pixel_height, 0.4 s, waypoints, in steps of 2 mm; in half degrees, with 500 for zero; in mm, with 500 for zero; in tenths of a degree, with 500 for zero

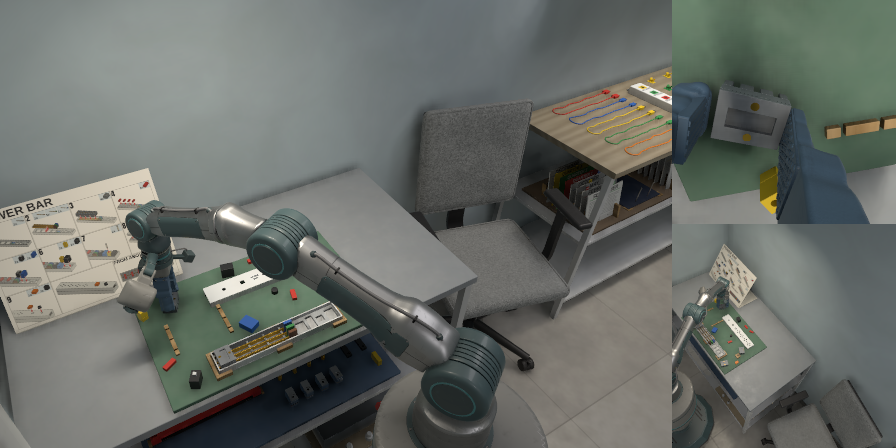R -408 1019 899, 2 99 -13, 12 -13 -98, 52. Base. Camera 1862, 1 64 77, 100 -1 0

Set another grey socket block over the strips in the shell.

R167304422500500500487 B500500500
